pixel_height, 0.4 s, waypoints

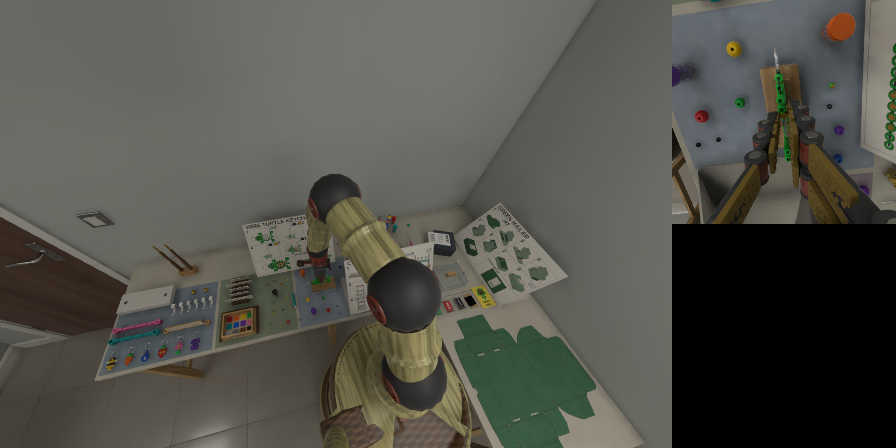R -69 1014 454, 0 100 0, -13 0 99, 8. Base. Camera 1110, 0 79 61, 100 0 0

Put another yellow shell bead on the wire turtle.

R320277096500500500508 B500500500
